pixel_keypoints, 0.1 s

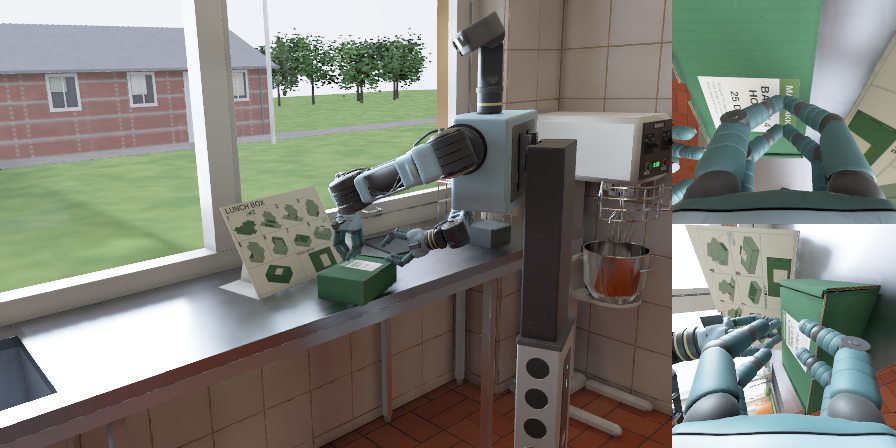R 162 79 1805, -81 23 53, 31 95 6, 29, tips 18 -23 131, 19 23 131, -19 22 131, -19 -23 131. L 40 95 1830, 4 97 24, -87 -9 48, 0, tips 18 5 131, 19 -6 132, -19 -7 131, -19 4 130. Base. Camera 1553, -4 -97 -24

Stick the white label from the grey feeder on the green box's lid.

R599517531562515529567542530i500501500m500500500r500500500 L519488492516544494525546491t500489494i500518491m500516493r500485492 B500500500
